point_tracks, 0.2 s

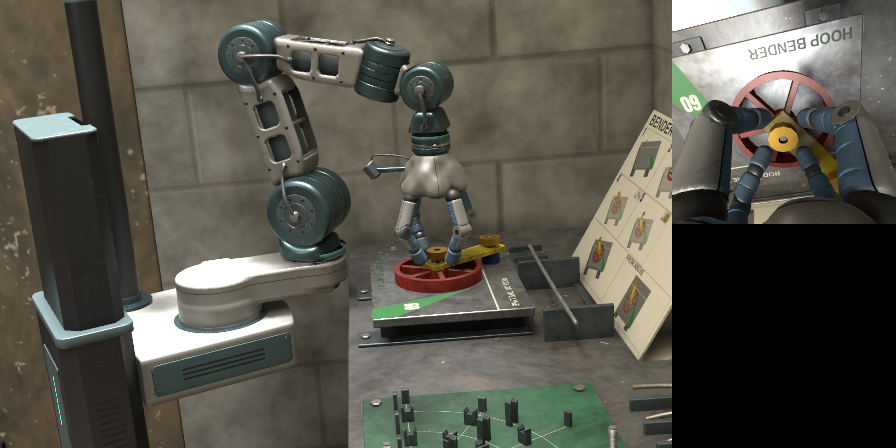R 162 41 1563, 9 96 27, 84 -22 50, 49, tips 0 -34 157, 34 0 157, 0 34 157, -34 0 158. Base. Camera 572, -9 -96 -27
0: (432.0, 175.4, 1.531)
1: (419.6, 253.6, 1.546)
2: (453.3, 243.7, 1.580)
3: (0.000, -0.034, 0.157)
4: (0.034, 0.000, 0.157)
5: (0.000, 0.034, 0.157)
6: (-0.034, 0.000, 0.158)
base: (0.000, 0.000, 0.000)

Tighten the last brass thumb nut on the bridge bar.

0: (431.9, 175.5, 1.530)
1: (428.6, 255.5, 1.533)
2: (444.2, 242.3, 1.592)
4: (0.035, 0.000, 0.157)
5: (0.000, 0.035, 0.157)
